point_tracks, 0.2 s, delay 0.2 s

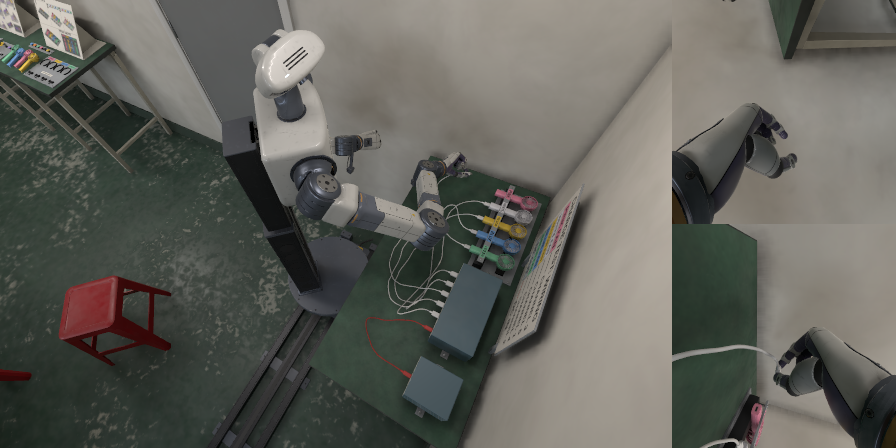R 509 -205 1362, 89 35 30, 21 -88 41, 1, tips 14 34 124, 17 57 126, 7 45 63, -11 43 56, -22 42 51. L 153 -358 1509, 9 -34 93, -99 3 11, 16, tips 16 -25 124, 15 -68 125, 7 -44 74, -10 -40 66, -22 -40 59. Base. Camera 1214, -11 -50 -86
0: (440.1, 158.5, 1.326)
1: (464.3, 173.2, 1.358)
2: (464.6, 168.7, 1.366)
3: (0.014, 0.034, 0.124)
4: (0.017, 0.057, 0.126)
5: (0.007, 0.045, 0.063)
6: (-0.011, 0.043, 0.056)
7: (-0.022, 0.042, 0.051)
10: (370.3, 144.5, 1.397)
11: (366.1, 141.1, 1.511)
12: (374.3, 140.7, 1.507)
13: (0.016, -0.025, 0.124)
14: (0.015, -0.068, 0.125)
15: (0.007, -0.044, 0.074)
16: (-0.010, -0.040, 0.066)
17: (-0.022, -0.040, 0.059)
base: (0.000, 0.000, 0.000)

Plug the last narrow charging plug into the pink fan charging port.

0: (452.6, 162.6, 1.330)
1: (474.7, 182.2, 1.351)
2: (476.4, 178.2, 1.358)
3: (0.016, 0.048, 0.121)
4: (0.018, 0.044, 0.122)
5: (0.007, 0.044, 0.063)
10: (370.3, 144.5, 1.397)
11: (366.2, 141.1, 1.511)
12: (374.3, 140.7, 1.507)
13: (0.015, -0.025, 0.124)
15: (0.006, -0.043, 0.074)
16: (-0.010, -0.041, 0.065)
17: (-0.021, -0.040, 0.059)
